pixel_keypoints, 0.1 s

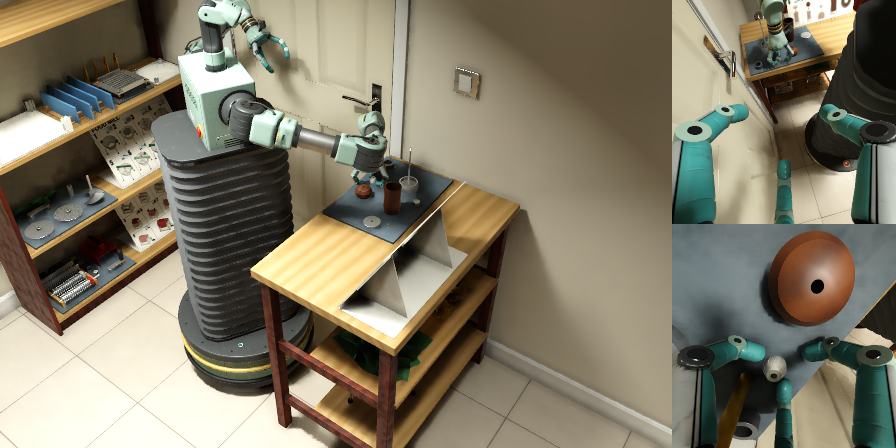R 122 -148 2310, 2 77 63, -81 -36 47, 45, tips 0 -31 133, 26 15 133, -26 15 133. L -227 -592 2389, 55 84 -3, -51 30 -81, 90, tips 0 53 147, 46 -26 147, -46 -26 147. Base. Camera 2183, -2 -77 -63

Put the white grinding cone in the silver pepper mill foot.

R534394500540441501527433499t500503500i496498500m504498500 L420219500428261498447256502t500500499i500500500m500500500 B500500500
